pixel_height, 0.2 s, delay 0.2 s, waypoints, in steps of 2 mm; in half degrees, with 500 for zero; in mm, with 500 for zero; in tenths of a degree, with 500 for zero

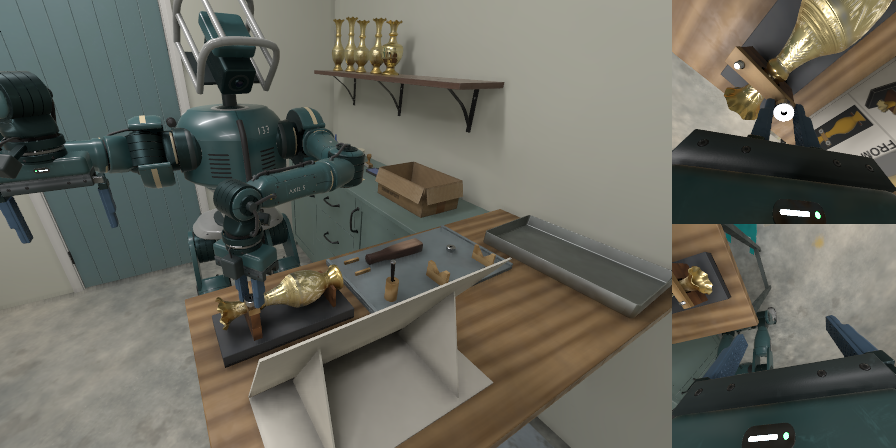R -447 262 475, 0 100 0, -88 0 -47, 110. L -159 419 482, 0 100 0, 89 0 -45, 27. Base. Camera 1379, 1 46 89, 100 -2 0

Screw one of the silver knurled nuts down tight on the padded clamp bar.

R071225559 L251296480500503500473 B499500500
